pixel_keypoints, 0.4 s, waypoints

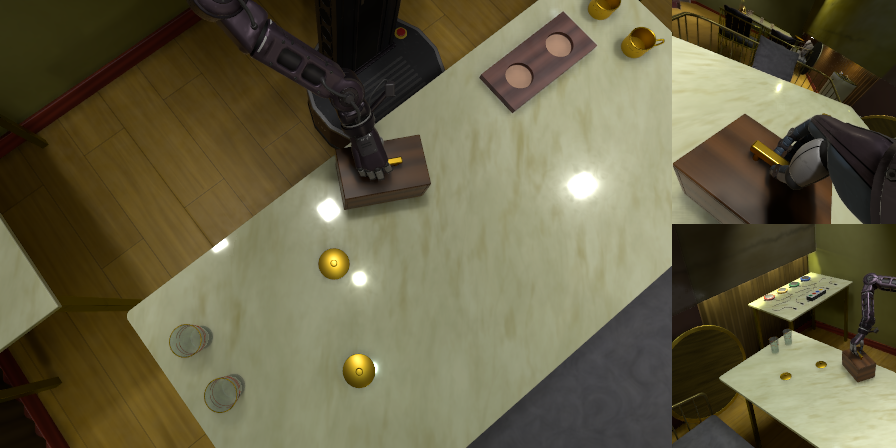R 100 -130 950, 27 14 95, 26 94 -21, 8, tips 13 29 104, 20 50 105, 3 50 104, -11 49 102, -23 48 91. Base. Camera 1043, -1 -19 -98

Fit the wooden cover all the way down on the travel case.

R535383500544397501547420500t500496500i499505500m500505501r500505500l499503500 B500500500
